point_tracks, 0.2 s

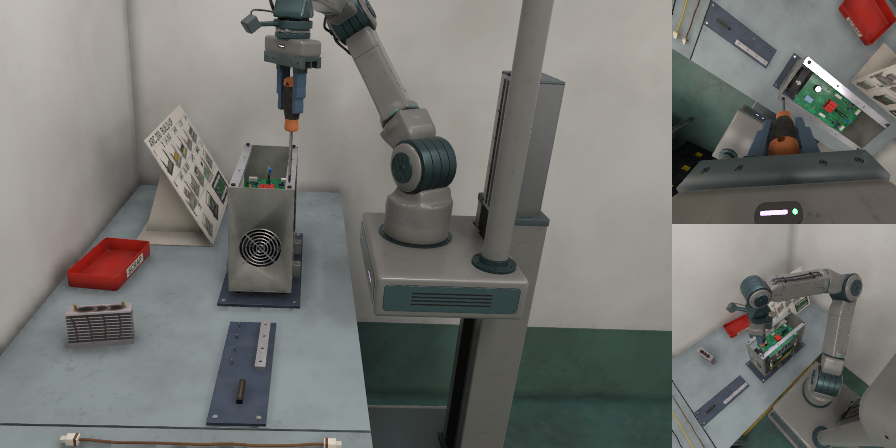R -85 -223 1140, -6 93 37, -67 -31 68, 32. Base. Camera 639, 6 -92 -38
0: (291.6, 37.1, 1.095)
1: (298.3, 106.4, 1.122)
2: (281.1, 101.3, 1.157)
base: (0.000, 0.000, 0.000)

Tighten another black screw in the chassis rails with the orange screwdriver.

0: (292.5, 37.3, 1.094)
1: (300.6, 105.5, 1.131)
2: (280.6, 102.5, 1.147)
